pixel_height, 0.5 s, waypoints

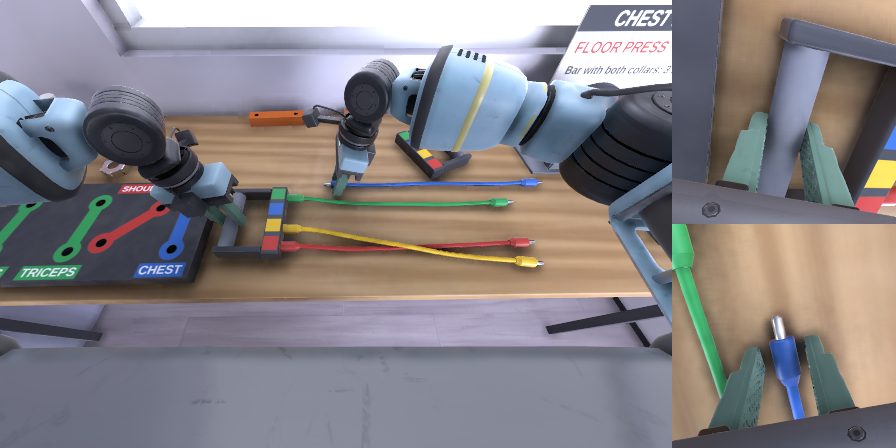R 3 377 352, -25 97 1, -2 -1 100, 32. L -205 366 245, 20 98 1, 98 -20 1, 26. Base. Head 0 57. Camera 391, 0 84 54, 100 0 0

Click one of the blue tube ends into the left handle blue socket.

R336182014500500500468 L231219026500500499474 B500500500 E500500
